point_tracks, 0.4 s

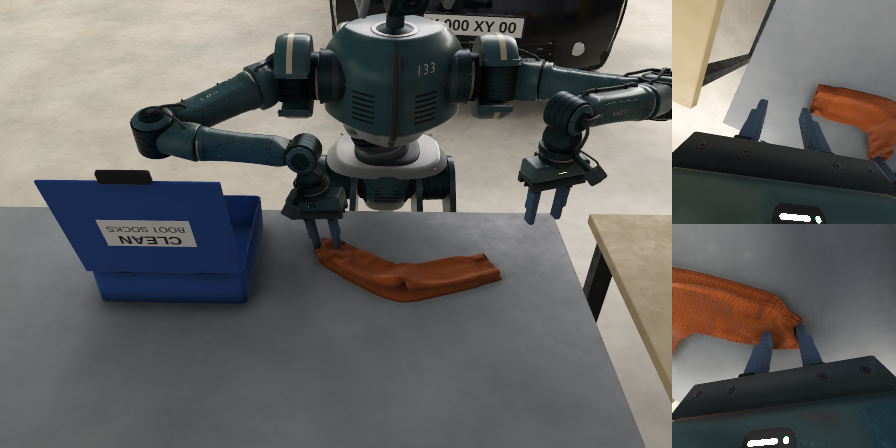R -19 38 1302, 20 82 54, -94 1 33, 34. L 387 -18 1182, 0 79 61, -96 18 -23, 45. Base. Camera 831, -1 -80 -60
0: (313.1, 192.2, 1.237)
1: (338.1, 241.4, 1.293)
2: (313.7, 241.4, 1.310)
10: (555.6, 158.1, 1.109)
11: (526.8, 216.2, 1.174)
12: (557.3, 210.0, 1.189)
base: (0.000, 0.000, 0.000)

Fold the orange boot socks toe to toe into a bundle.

0: (318.9, 196.0, 1.237)
1: (340.5, 244.9, 1.295)
2: (324.3, 245.2, 1.307)
10: (555.8, 158.2, 1.108)
11: (526.9, 216.3, 1.174)
12: (557.5, 210.2, 1.189)
